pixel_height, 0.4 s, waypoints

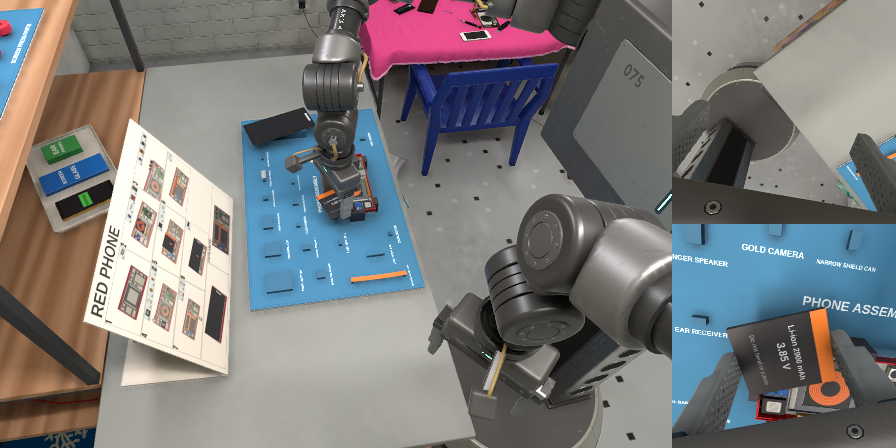R 3 777 642, 0 100 -1, -49 0 87, 70. L 178 592 206, 0 100 0, -76 0 65, 110. Base. Camera 836, 0 80 60, 100 0 0

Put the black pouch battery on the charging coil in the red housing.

R349182055500537499498 L475374245 B500500500
